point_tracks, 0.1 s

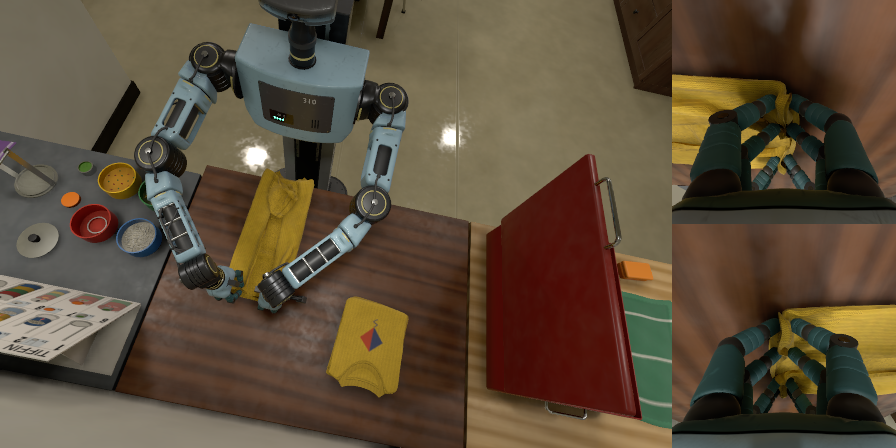R -305 190 956, 8 36 93, 19 -92 34, 7, tips 19 -10 131, 19 13 131, -19 12 131, -19 -10 131. L -196 216 958, -25 29 92, -20 92 -34, 8, tips 19 11 131, 19 -14 131, -19 -12 131, -19 11 131. Base. Camera 1783, 10 -38 -92
0: (215.7, 278.8, 0.844)
1: (231.4, 291.2, 0.951)
2: (234.1, 282.3, 0.960)
3: (0.019, -0.010, 0.131)
4: (0.019, 0.013, 0.131)
5: (-0.019, 0.012, 0.131)
6: (-0.019, -0.010, 0.131)
10: (272.3, 291.7, 0.847)
11: (268.0, 300.0, 0.953)
12: (270.6, 290.7, 0.963)
13: (0.019, 0.011, 0.131)
14: (0.019, -0.014, 0.131)
15: (-0.019, -0.012, 0.131)
16: (-0.019, 0.011, 0.131)
base: (0.000, 0.000, 0.000)

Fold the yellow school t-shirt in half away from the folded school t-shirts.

0: (216.4, 277.8, 0.848)
1: (232.4, 289.1, 0.956)
2: (234.3, 282.5, 0.963)
3: (0.019, -0.004, 0.131)
4: (0.019, 0.008, 0.131)
5: (-0.019, 0.008, 0.131)
6: (-0.019, -0.005, 0.131)
10: (272.9, 290.9, 0.852)
11: (268.9, 297.9, 0.959)
12: (270.7, 291.2, 0.966)
13: (0.019, 0.006, 0.131)
14: (0.019, -0.010, 0.132)
15: (-0.019, -0.007, 0.131)
16: (-0.019, 0.005, 0.131)
